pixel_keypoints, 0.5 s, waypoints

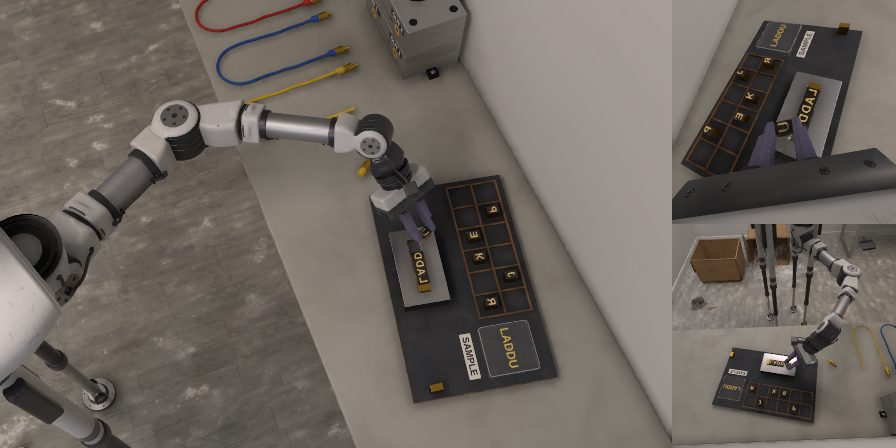R 168 12 1637, 45 76 46, -75 60 -27, 23. Camera 2444, -1 -41 -91

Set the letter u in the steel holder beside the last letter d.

R569430505587509499572516503
